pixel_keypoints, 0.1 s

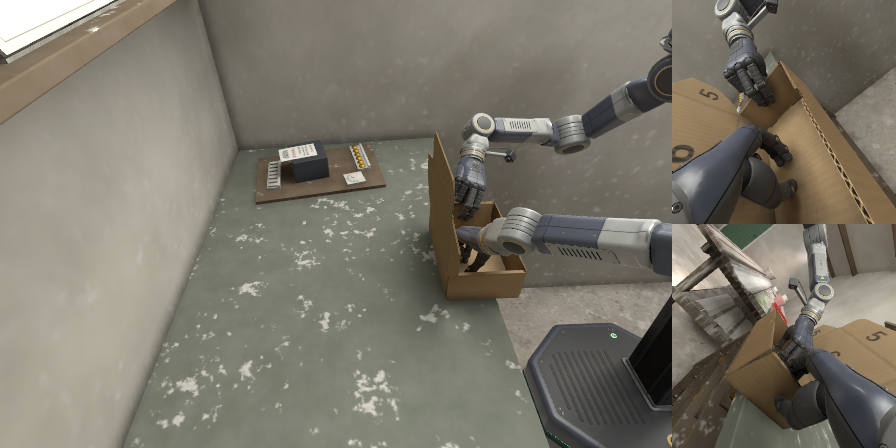R 325 -28 1048, -31 90 30, -5 30 -95, 13, tips 14 38 122, 23 65 125, 5 66 126, -10 43 56, -22 42 51. L 302 94 951, -16 75 64, 10 66 -74, 24, tips 15 -27 124, 24 -66 126, 6 -66 125, -10 -40 67, -22 -39 59. Base. Camera 1575, -9 -76 -64

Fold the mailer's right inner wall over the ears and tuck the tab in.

R642415509623480496624482507t505531484i498481493m500478489r500500500l500500500 L648508507632577501624554507t500500500i501497500m500500500r500500500l500500500 B500500500
